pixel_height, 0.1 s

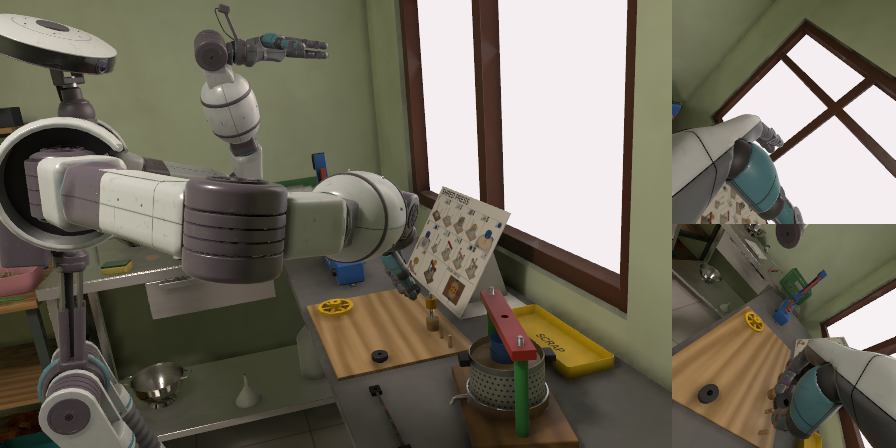R 108 453 1104, 30 95 10, -15 -6 99, 24, tips 21 32 153, 34 72 155, 9 80 155. L -55 -89 1429, 92 17 -36, -36 -3 -93, 119, tips 21 14 152, 30 -130 154, 6 -130 154. Base. Camera 631, -3 26 97, 99 11 0

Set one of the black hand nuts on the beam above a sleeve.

R426277203492483498485t500518496i499492498m500490497 L310047720i500500500m500500500 B500500500
